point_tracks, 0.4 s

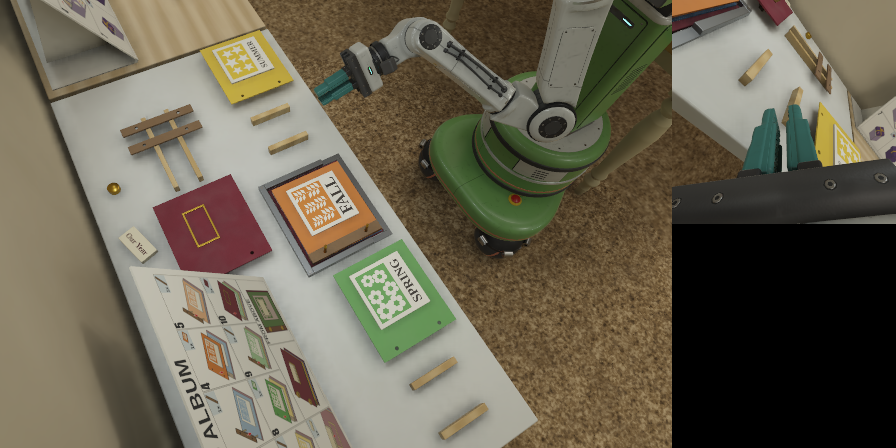R -28 -275 924, -85 53 4, -43 -63 -65, 12. Base. Camera 773, 6 -43 -90
0: (370.0, 63.1, 0.919)
1: (325.3, 99.9, 0.934)
2: (318.6, 87.5, 0.914)
base: (0.000, 0.000, 0.000)

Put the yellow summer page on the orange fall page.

0: (353.3, 41.9, 0.967)
1: (309.2, 74.5, 0.979)
2: (304.7, 63.5, 0.952)
